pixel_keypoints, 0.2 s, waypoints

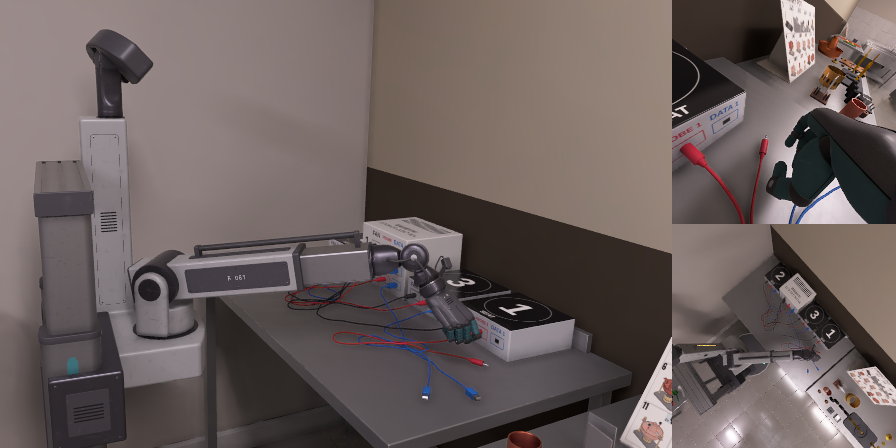R 297 279 1531, 16 88 44, 61 26 -75, 9, tips 18 28 104, 18 68 105, 6 36 87, -9 31 79, -18 32 70. Base. Camera 683, 3 -97 -24

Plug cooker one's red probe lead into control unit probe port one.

R617609505621670501627675503t500500500i500500500m500499500r500500500l500500501 B500500500
